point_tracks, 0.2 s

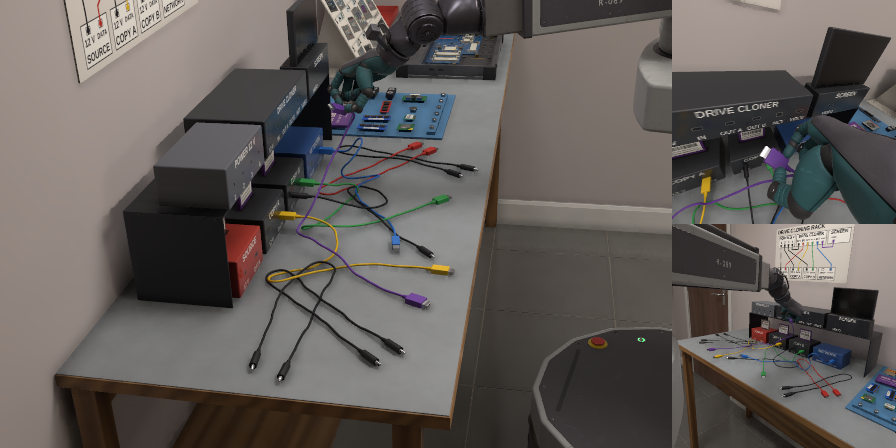R 14 -211 1697, -32 94 12, -58 -29 76, 0, tips 19 33 107, 20 62 103, 7 32 70, -8 29 64, -17 31 56. Base. Camera 777, -4 -89 -46
0: (363.0, 50.3, 1.682)
1: (345.7, 112.4, 1.689)
2: (339.6, 110.4, 1.704)
3: (0.019, 0.033, 0.107)
4: (0.020, 0.062, 0.103)
5: (0.007, 0.032, 0.070)
6: (-0.008, 0.029, 0.064)
7: (-0.017, 0.031, 0.056)
base: (0.000, 0.000, 0.000)

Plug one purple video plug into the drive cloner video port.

0: (363.0, 42.3, 1.691)
1: (341.8, 103.0, 1.705)
2: (337.2, 100.6, 1.721)
3: (0.020, 0.055, 0.091)
4: (0.022, 0.046, 0.094)
5: (0.007, 0.032, 0.071)
6: (-0.008, 0.029, 0.063)
7: (-0.017, 0.031, 0.057)
